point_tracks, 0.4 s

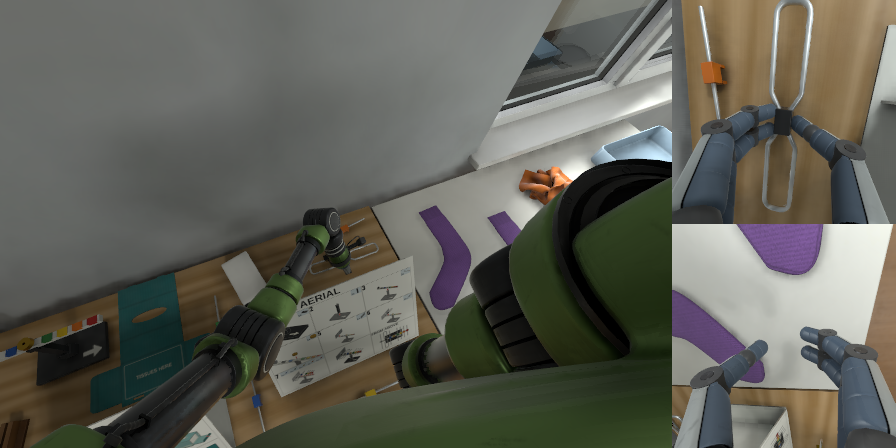R 455 241 870, -5 40 91, 36 86 -36, 36, tips 0 -27 145, 12 26 147, -12 26 146. L 25 109 976, 16 23 96, 36 89 -27, 15, tips 0 15 145, 12 -16 146, -12 -16 146. Base. Camera 1708, 0 -50 -87
0: (520.8, 300.9, 0.760)
1: (490.1, 298.7, 0.880)
2: (500.8, 317.6, 0.860)
3: (0.000, -0.027, 0.145)
4: (0.012, 0.026, 0.147)
5: (-0.012, 0.026, 0.146)
10: (337.2, 252.2, 0.861)
11: (345.0, 262.3, 0.971)
12: (341.0, 252.3, 0.981)
13: (0.000, 0.015, 0.145)
14: (0.012, -0.016, 0.146)
15: (-0.012, -0.016, 0.146)
base: (0.000, 0.000, 0.000)

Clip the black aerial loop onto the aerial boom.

0: (520.7, 300.9, 0.760)
1: (490.0, 298.7, 0.880)
2: (500.8, 317.6, 0.860)
4: (0.012, 0.025, 0.147)
5: (-0.012, 0.027, 0.147)
10: (319.1, 246.7, 0.816)
11: (327.9, 255.1, 0.930)
12: (325.0, 249.3, 0.935)
13: (0.000, 0.008, 0.142)
14: (0.012, -0.010, 0.144)
15: (-0.012, -0.011, 0.144)
